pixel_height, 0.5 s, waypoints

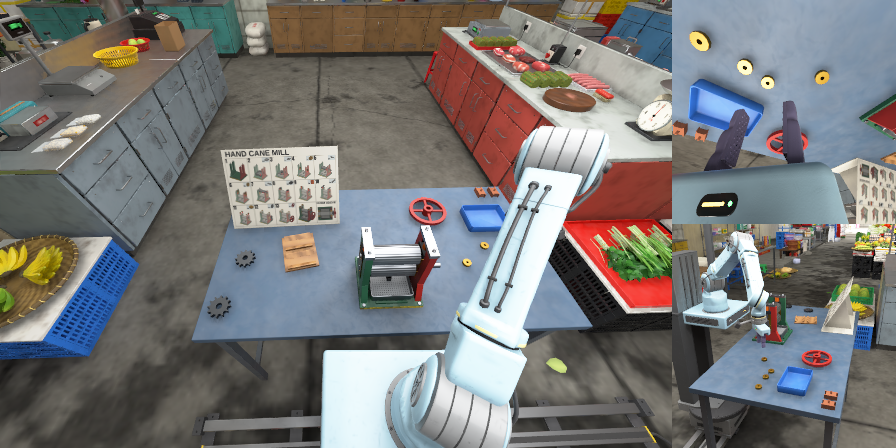R 550 622 499, 0 100 -2, -69 -1 -73, 42. Base. Head 0 49. Camera 779, 0 76 65, 100 0 0

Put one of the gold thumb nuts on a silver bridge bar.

R529239074501463499500 B500500500
